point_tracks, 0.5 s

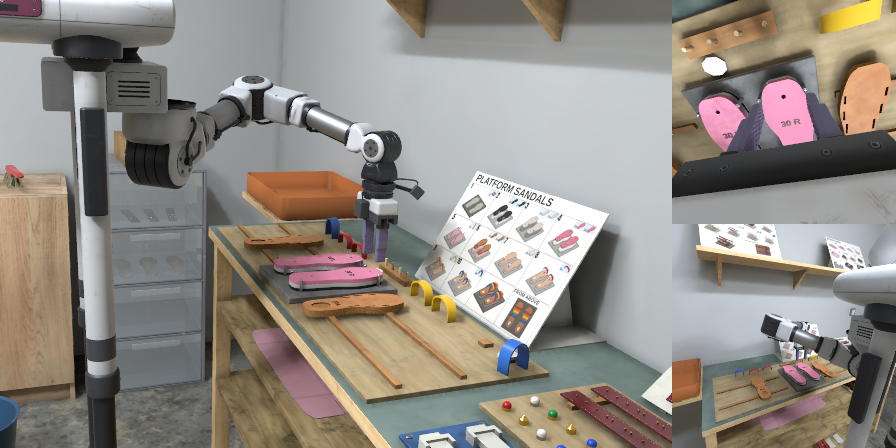R 80 59 1487, -6 97 24, 35 25 -90, 54. Base. Camera 508, 6 -97 -25
0: (376.8, 195.6, 1.458)
1: (365.9, 246.3, 1.520)
2: (379.9, 256.0, 1.454)
base: (0.000, 0.000, 0.000)

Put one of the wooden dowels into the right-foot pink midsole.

0: (410.9, 200.7, 1.492)
1: (402.7, 252.6, 1.536)
2: (410.0, 257.1, 1.505)
